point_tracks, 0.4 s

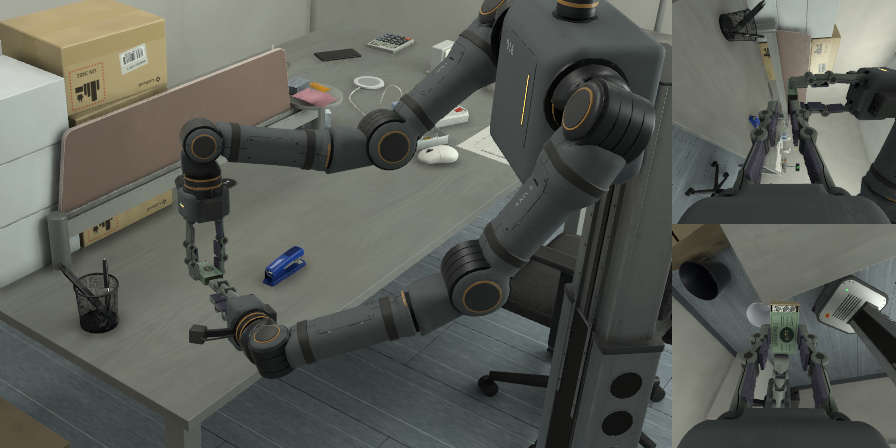R -226 73 1742, -1 93 38, 86 -18 47, 34. L -199 119 1703, -46 -33 82, 1 -93 -37, 16. Camera 1196, 4 -87 -49
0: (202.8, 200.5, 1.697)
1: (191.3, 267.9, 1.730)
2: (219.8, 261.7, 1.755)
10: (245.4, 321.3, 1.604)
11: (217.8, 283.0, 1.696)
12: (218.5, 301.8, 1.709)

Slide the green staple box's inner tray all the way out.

0: (202.9, 200.5, 1.697)
1: (198.6, 270.4, 1.720)
2: (212.0, 259.2, 1.764)
10: (247.6, 323.4, 1.595)
11: (219.7, 281.2, 1.685)
12: (220.6, 306.7, 1.703)
